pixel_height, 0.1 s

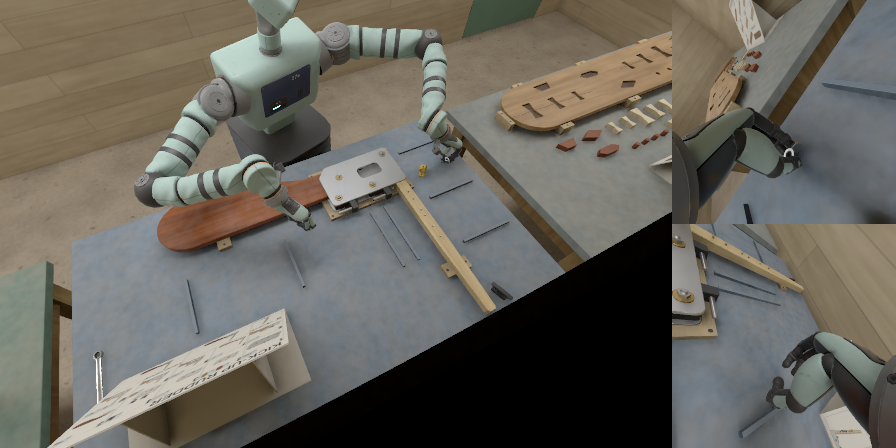R -115 749 450, 0 100 0, 85 0 -52, 8, tips 15 24 91, 14 55 92, 5 36 62. L 373 832 765, 0 100 0, -98 0 -18, 11, tips 13 -25 104, 18 -47 106, 3 -49 105. Base. Camera 845, -2 85 52, 100 3 0

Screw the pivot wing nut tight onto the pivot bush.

R301225096500500500499t500500500i500500500m500500500 L447159011500500500489t501484496i499506497m500505499 B500500500
